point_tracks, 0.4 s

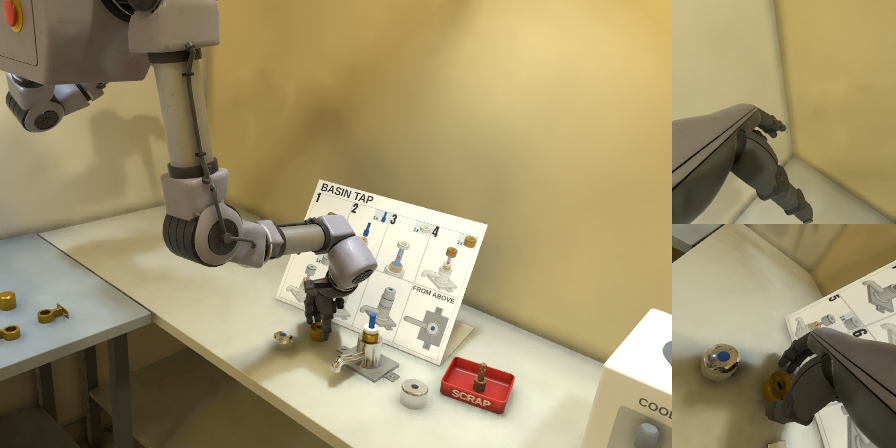R -36 215 1240, -8 93 36, -36 -36 86, 52, tips 15 14 125, 24 81 126, 5 81 126, -11 40 66, -27 38 60. L -409 -385 1600, 36 76 54, 29 45 -84, 96, tips 15 12 123, 26 -105 124, 5 -106 125, -16 -106 122, -40 -102 103. Base. Camera 671, 8 -93 -36
0: (322.2, 273.7, 1.198)
1: (324.0, 333.9, 1.209)
2: (312.5, 316.5, 1.271)
3: (0.015, 0.014, 0.125)
4: (0.024, 0.081, 0.126)
5: (0.005, 0.081, 0.126)
6: (-0.011, 0.040, 0.066)
7: (-0.027, 0.038, 0.060)
10: (161.4, 40.2, 1.535)
11: (186.1, 86.8, 1.551)
12: (183.0, 76.0, 1.648)
13: (0.015, 0.012, 0.123)
14: (0.026, -0.105, 0.124)
15: (0.005, -0.106, 0.125)
16: (-0.016, -0.106, 0.122)
17: (-0.040, -0.102, 0.103)
base: (0.000, 0.000, 0.000)

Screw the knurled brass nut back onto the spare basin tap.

0: (322.4, 276.8, 1.200)
1: (322.8, 334.6, 1.219)
2: (314.0, 321.3, 1.266)
3: (0.015, 0.021, 0.125)
4: (0.022, 0.071, 0.126)
5: (0.005, 0.070, 0.126)
6: (-0.011, 0.039, 0.066)
